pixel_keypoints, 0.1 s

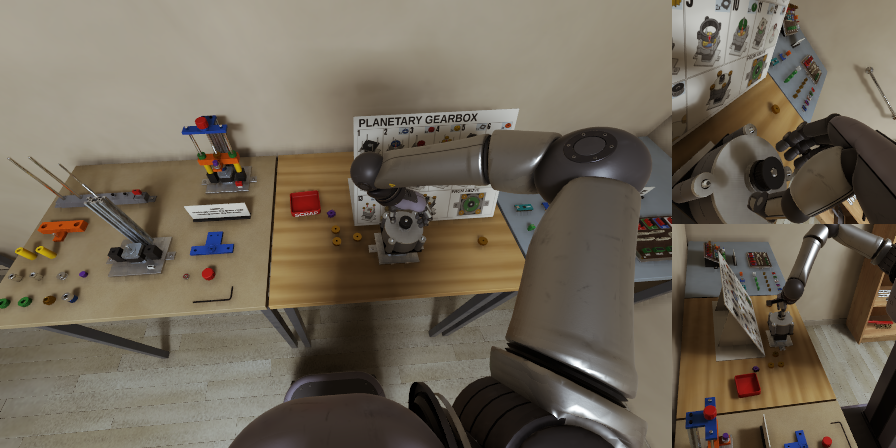R 168 -13 640, 6 58 81, 100 -9 -1, 47, tips 13 10 104, 18 69 106, 3 69 106, -10 69 102. Base. Camera 668, 0 -55 -83

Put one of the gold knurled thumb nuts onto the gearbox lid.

R585425454557481462586478466t500500500i500500500m500500500r500500500 B500500500
